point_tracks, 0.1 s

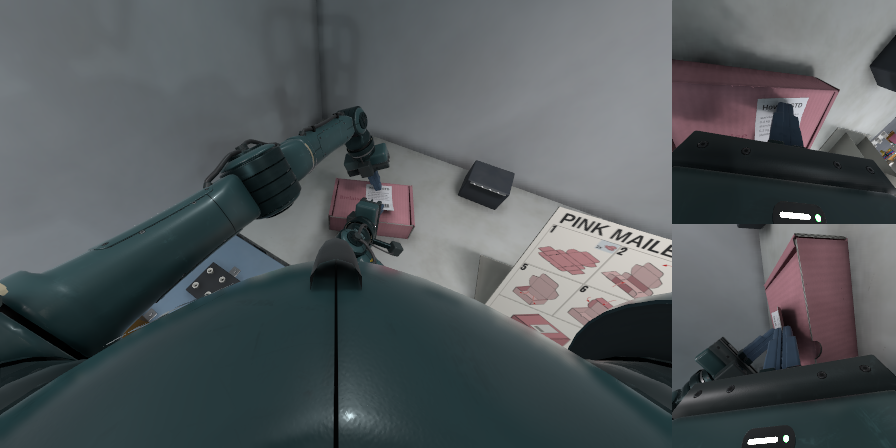R 116 -41 603, 46 -43 78, -5 86 50, 0. L 122 -113 660, 43 57 70, 89 -13 -44, 0. Base. Head 0 56. Camera 568, 0 -56 -83
0: (361.8, 227.5, 0.509)
1: (378.5, 204.4, 0.598)
2: (377.5, 211.1, 0.608)
10: (362.6, 152.4, 0.576)
11: (379.8, 183.8, 0.656)
12: (373.2, 185.2, 0.664)
base: (0.000, 0.000, 0.000)
head: (0.000, 0.977)

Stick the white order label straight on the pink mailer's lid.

0: (361.3, 227.3, 0.509)
1: (378.9, 202.1, 0.594)
2: (377.1, 213.2, 0.611)
10: (362.6, 153.2, 0.578)
11: (379.6, 184.5, 0.658)
12: (373.1, 185.9, 0.667)
